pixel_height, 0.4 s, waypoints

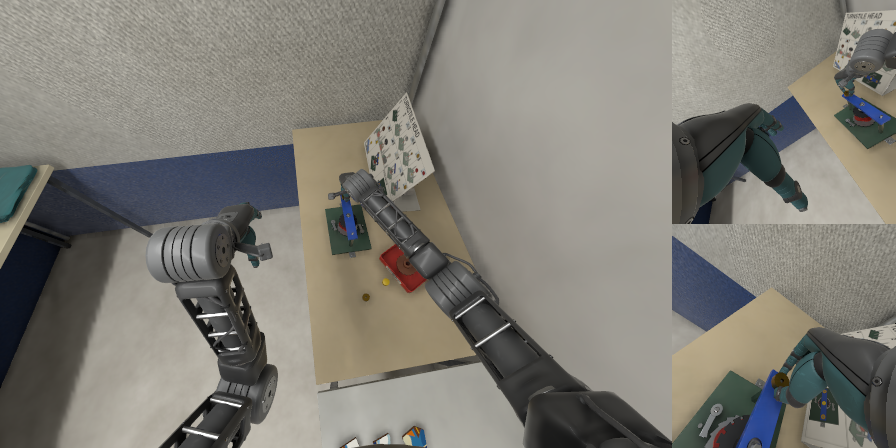R 35 712 488, 0 100 1, -16 -1 99, 11, tips 12 28 124, 16 61 126, 7 45 62, -11 43 56. L -182 466 203, 0 100 0, 15 0 -99, 96, tips 15 12 123, 21 -106 124, 4 -106 125, -13 -107 122. Base. Head -9 63. Camera 846, 0 89 46, 100 0 0

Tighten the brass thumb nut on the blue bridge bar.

R344194135500502500504t500495500i500503500m500500500r500500500 L255237380 B500500500 E500500
